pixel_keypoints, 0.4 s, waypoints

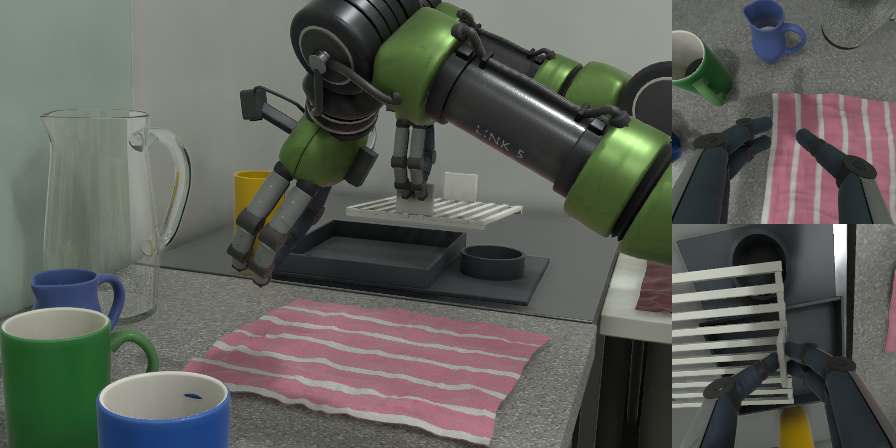R 109 -50 1249, -3 98 18, -41 15 -90, 0, tips 0 -10 144, 12 7 146, -12 7 146. L -61 29 802, -46 82 34, 38 -17 91, 26, tips 0 22 146, 12 -21 146, -12 -21 146. Base. Camera 323, 3 -98 -21

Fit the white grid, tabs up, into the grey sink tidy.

R519317444519455444514457442t500529481i500475485m500475485 L492375499442541502417557497t500500500i500500500m500500500 B500500500
